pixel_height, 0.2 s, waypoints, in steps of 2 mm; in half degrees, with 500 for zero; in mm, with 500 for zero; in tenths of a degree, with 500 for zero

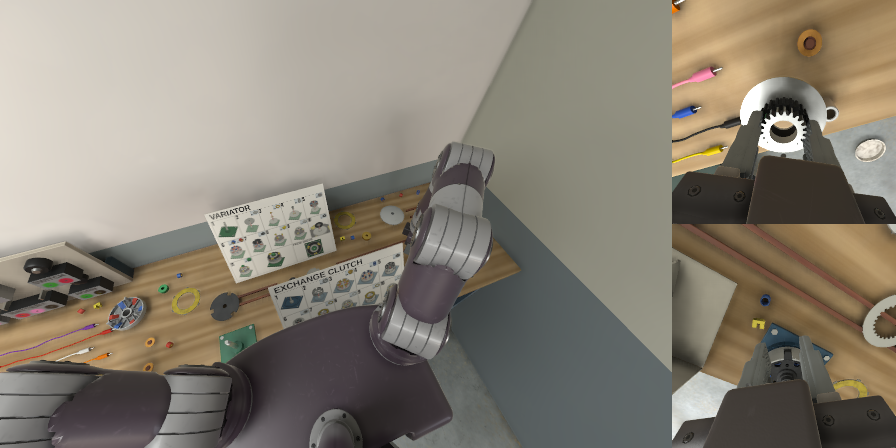R 277 778 437, 0 100 0, 49 0 87, 33. L -633 816 -18, 0 100 0, 98 0 -17, 45. Base. Camera 1755, 0 82 57, 100 0 0

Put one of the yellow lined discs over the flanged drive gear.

R397239488500490501500 L104397473500500500488 B500500500
